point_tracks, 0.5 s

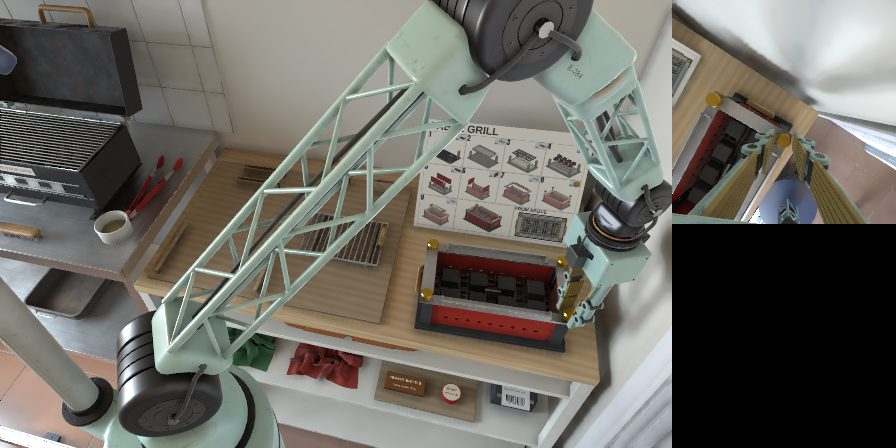R 496 180 1050, 5 69 72, 17 71 -68, 35. Base. Camera 1054, -5 -69 -72
0: (589.7, 273.6, 0.963)
1: (565.4, 298.1, 1.069)
2: (578.2, 319.8, 1.031)
base: (0.000, 0.000, 0.000)

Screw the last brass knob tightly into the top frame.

0: (589.7, 273.6, 0.963)
1: (558.2, 303.1, 1.061)
2: (585.1, 314.6, 1.039)
